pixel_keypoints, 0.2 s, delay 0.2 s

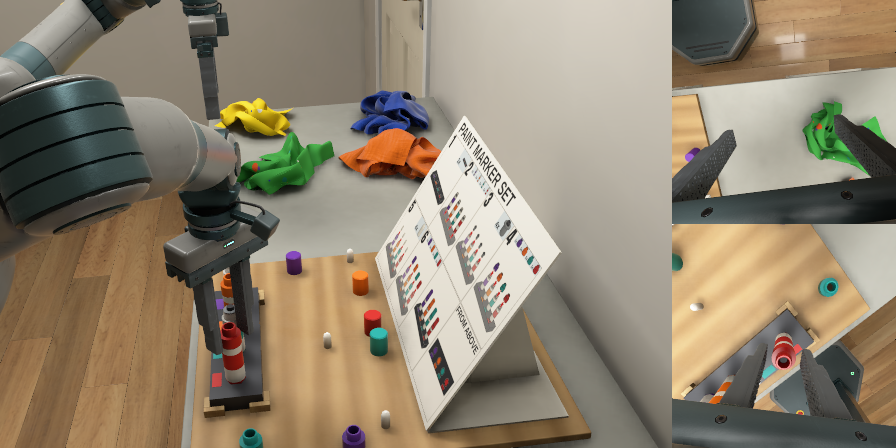R -144 148 1008, 4 86 50, -67 39 -63, 44. L -235 -237 1421, 4 86 50, -16 -49 86, 128. Camera 746, -4 -86 -50

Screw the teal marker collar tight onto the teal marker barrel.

R380513471398609480384652465 L369220500376294500377334500
